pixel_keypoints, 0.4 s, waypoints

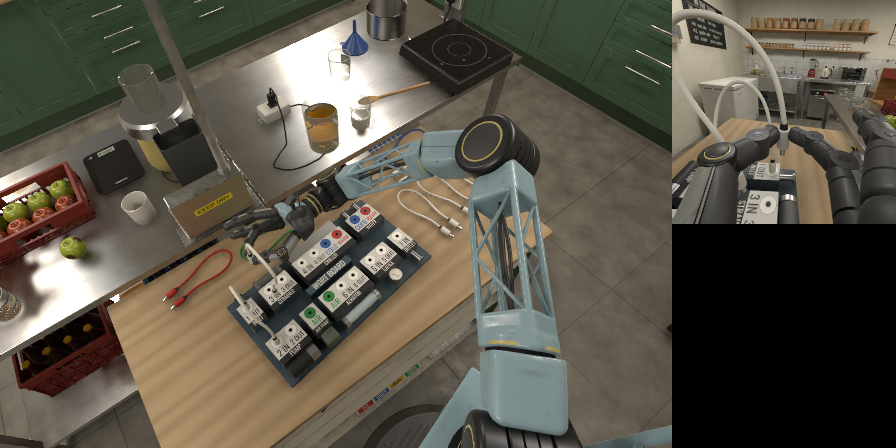R -201 72 1019, -72 62 -30, -68 -58 44, 8, tips 0 -17 175, 30 95 176, 0 14 177, -30 103 173. Base. Camera 1087, -7 -55 -83

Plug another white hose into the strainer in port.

R460522556430570563425562559t500531484m500455471r500500500
